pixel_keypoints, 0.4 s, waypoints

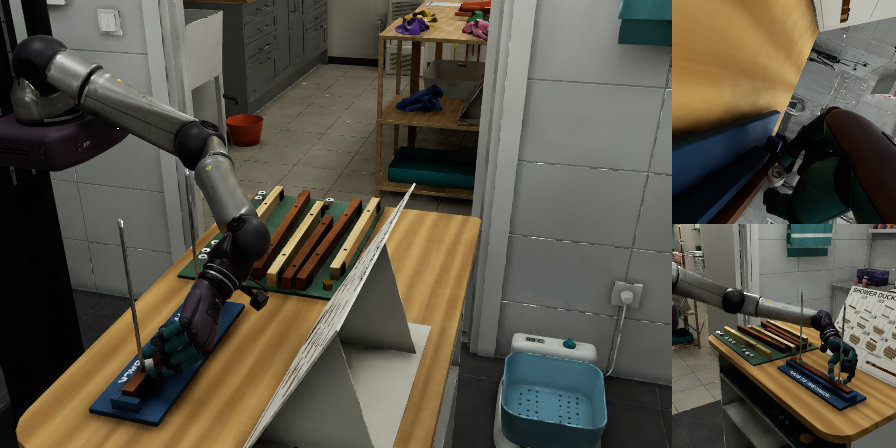R -272 204 1033, -85 52 -4, 36 54 -76, 13, tips 15 27 124, 15 67 125, 6 43 74, -10 40 66, -21 39 60. Base. Camera 689, 0 -90 -44

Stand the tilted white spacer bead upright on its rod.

R386640500315694497319712503t500505501i500495500m500500501r499500500l500500501 B500500500
